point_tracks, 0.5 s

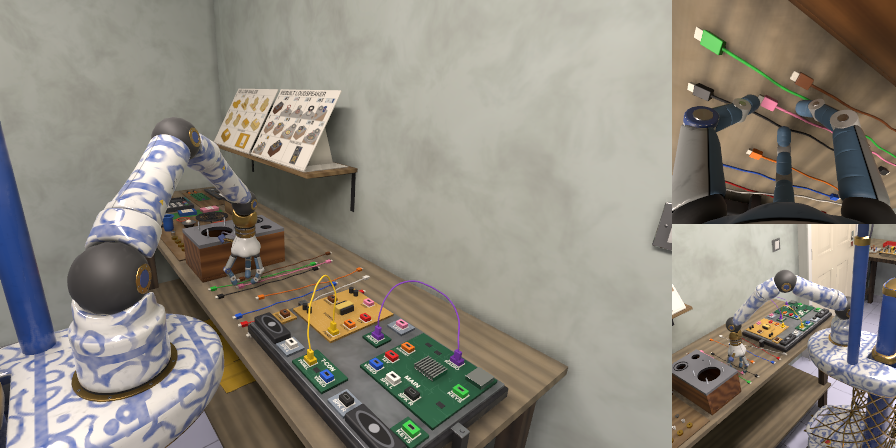R -281 170 1198, -6 93 37, 80 -18 57, 42, tips 0 -39 146, 21 12 148, -20 12 147. Base. Camera 588, 2 -94 -33
0: (244.8, 242.3, 1.154)
1: (236.6, 279.3, 1.181)
2: (255.0, 274.3, 1.216)
3: (0.000, -0.039, 0.146)
4: (0.021, 0.012, 0.148)
5: (-0.020, 0.012, 0.147)
base: (0.000, 0.000, 0.000)

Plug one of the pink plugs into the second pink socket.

0: (245.4, 246.4, 1.159)
1: (239.6, 282.4, 1.191)
2: (253.2, 278.6, 1.217)
3: (0.000, -0.040, 0.147)
4: (0.009, 0.006, 0.147)
5: (-0.010, 0.005, 0.147)
